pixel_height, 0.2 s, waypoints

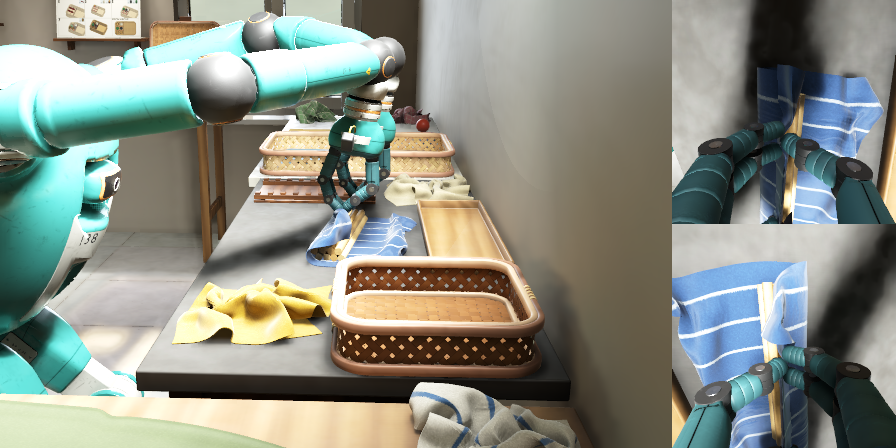R 14 318 1226, -18 98 0, -97 -18 19, 0, tips 0 -5 142, 12 7 144, -12 6 144. L 41 319 1352, -18 98 0, 96 18 -19, 0, tips 0 6 143, 12 -7 145, -12 -9 146. Base. Camera 391, 0 27 96, 100 0 0

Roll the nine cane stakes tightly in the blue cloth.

R347209066500500504500t500510495i500492497m500493497 L361192064501500504500t500488494i500509495m500510495 B500500500
